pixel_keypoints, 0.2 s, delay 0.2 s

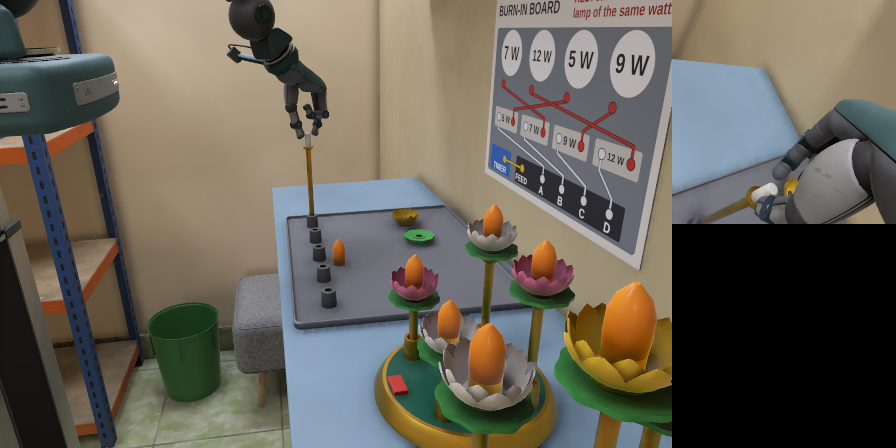R -55 -183 1000, 3 93 36, 77 -25 59, 9, tips 15 30 125, 16 65 126, 7 43 74. Base. Camera 1193, -3 -93 -36

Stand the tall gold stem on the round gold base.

R468276506467372508476369503t500508500i501490500m500501500
